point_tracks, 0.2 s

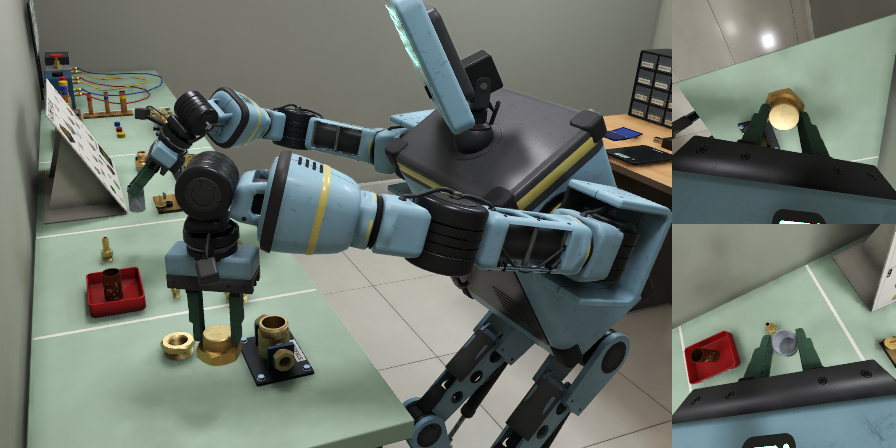R -428 -81 1415, -67 72 21, -15 -40 90, 33. L -158 144 888, -1 92 39, -99 -6 10, 40. Base. Camera 655, 2 -92 -40
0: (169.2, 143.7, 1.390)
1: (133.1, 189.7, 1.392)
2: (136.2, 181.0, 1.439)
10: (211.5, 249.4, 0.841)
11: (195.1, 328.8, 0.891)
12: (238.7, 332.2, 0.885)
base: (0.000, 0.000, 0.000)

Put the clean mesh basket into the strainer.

0: (181.1, 148.0, 1.358)
1: (145.2, 195.5, 1.357)
2: (145.6, 188.1, 1.396)
10: (211.7, 248.7, 0.841)
11: (199.6, 328.5, 0.890)
12: (234.3, 331.2, 0.885)
